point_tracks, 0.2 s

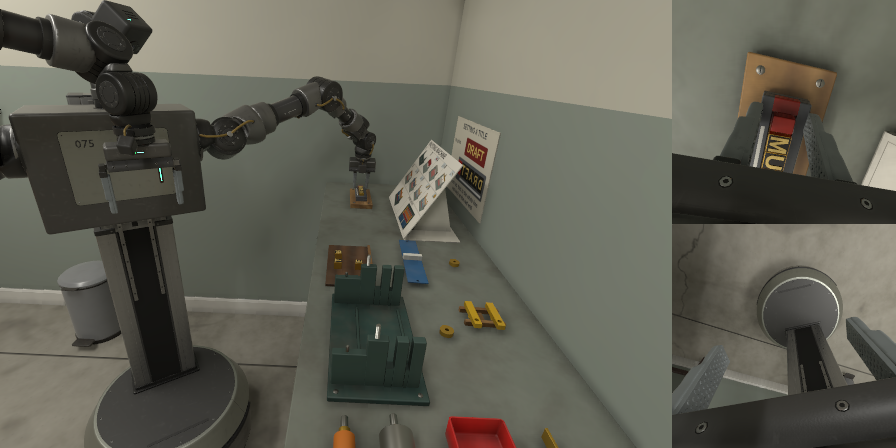R -385 -45 713, -4 91 41, -85 18 -49, 110. L 109 -173 1536, -3 83 56, 100 5 -1, 40. Base. Camera 517, 4 -91 -41
0: (136.0, 141.8, 0.664)
1: (181.1, 196.3, 0.745)
2: (110.0, 205.9, 0.681)
10: (361.7, 158.5, 1.469)
11: (366.4, 184.1, 1.536)
12: (352.9, 183.5, 1.536)
base: (0.000, 0.000, 0.000)

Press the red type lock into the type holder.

0: (135.8, 141.9, 0.664)
1: (181.0, 196.4, 0.745)
2: (109.9, 206.0, 0.681)
10: (361.9, 158.5, 1.468)
11: (366.6, 184.1, 1.535)
12: (353.0, 183.5, 1.535)
